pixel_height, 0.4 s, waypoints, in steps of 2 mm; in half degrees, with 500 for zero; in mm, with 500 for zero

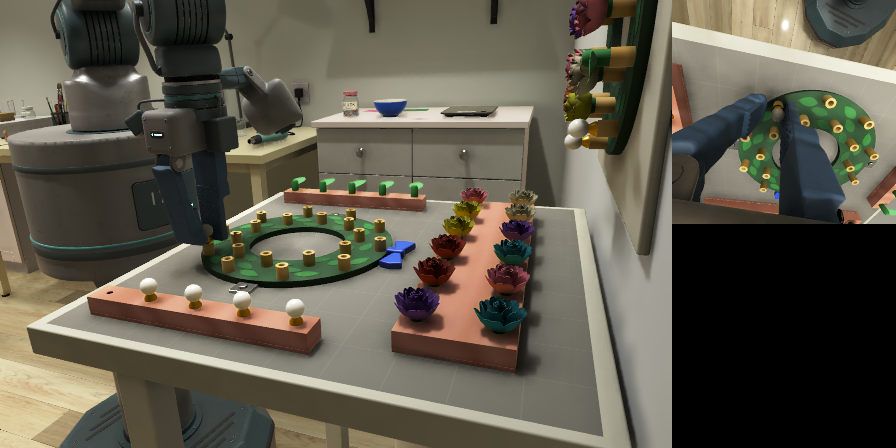R -160 189 581, 0 100 0, 47 0 88, 23. Camera 1024, -2 31 95, 100 5 0

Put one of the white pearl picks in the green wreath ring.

R210223421499501500500
